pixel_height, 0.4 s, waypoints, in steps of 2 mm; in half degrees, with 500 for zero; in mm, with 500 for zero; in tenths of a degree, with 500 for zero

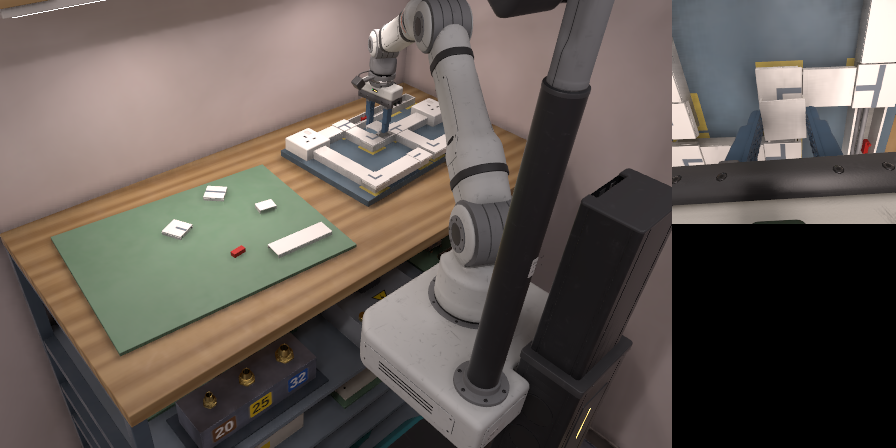R 140 783 1459, -1 100 -1, -74 0 67, 42. Base. Camera 1744, 2 61 79, 100 -4 0

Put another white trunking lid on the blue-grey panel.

R384124477500505500490
